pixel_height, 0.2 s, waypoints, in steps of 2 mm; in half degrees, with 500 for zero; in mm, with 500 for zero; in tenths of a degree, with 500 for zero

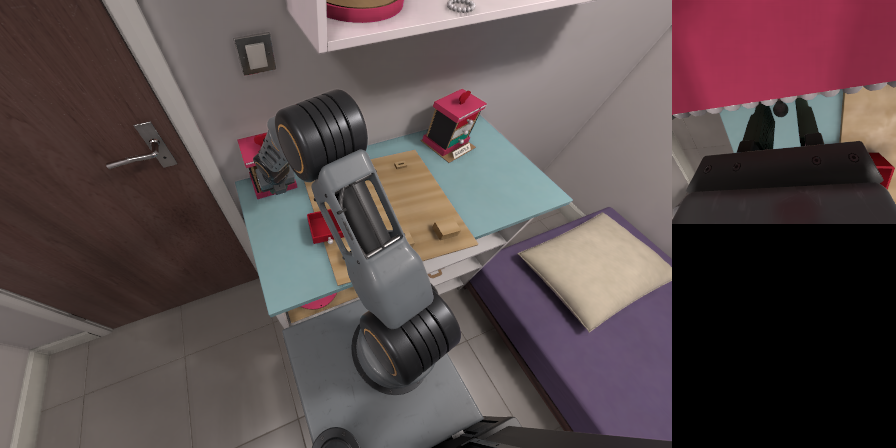R -181 654 577, -15 91 38, 93 -1 37, 28. Base. Camera 1536, 0 83 55, 100 0 0

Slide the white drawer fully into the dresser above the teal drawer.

R276182441510500504500 B500500500
